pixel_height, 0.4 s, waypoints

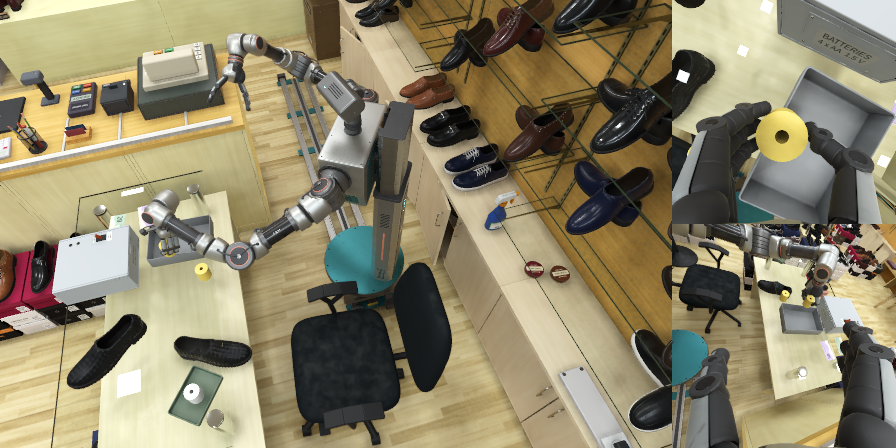R -471 1064 1370, -18 59 -79, -91 -41 -10, 126, tips 0 -75 145, 23 74 147, 0 74 147, -23 74 147. L -734 1378 906, -30 93 -19, -57 -1 82, 45, tips 0 30 144, 23 -23 145, 0 -33 147, -23 -29 146. Base. Camera 1631, -4 81 58, 100 5 0

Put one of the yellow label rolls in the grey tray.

R229102567 L162232251500500499485t500489497i500500500m500513498r500507499 B500500500
